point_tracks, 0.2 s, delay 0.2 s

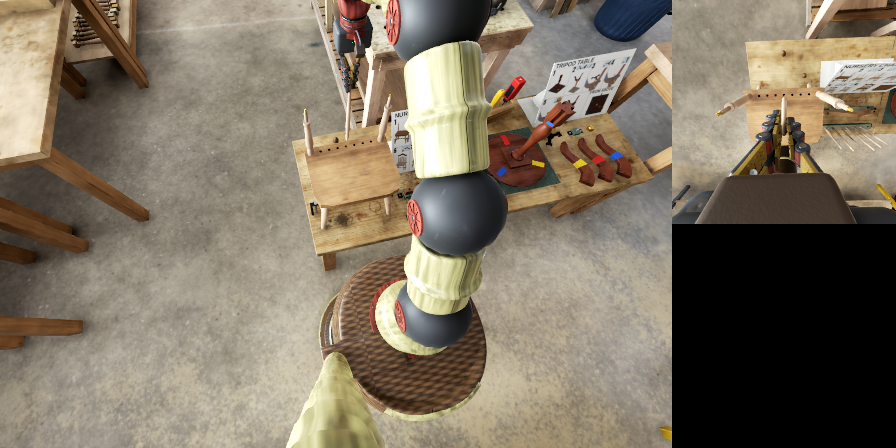R 42 -430 879, 0 35 94, 97 -22 9, 7. Base. Camera 1236, 0 -36 -93
0: (350.9, 44.3, 0.767)
1: (344.3, 81.9, 0.878)
2: (353.1, 80.4, 0.880)
base: (0.000, 0.000, 0.000)

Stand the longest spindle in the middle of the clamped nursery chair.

0: (350.3, 46.9, 0.775)
1: (343.8, 83.9, 0.886)
2: (352.5, 82.3, 0.889)
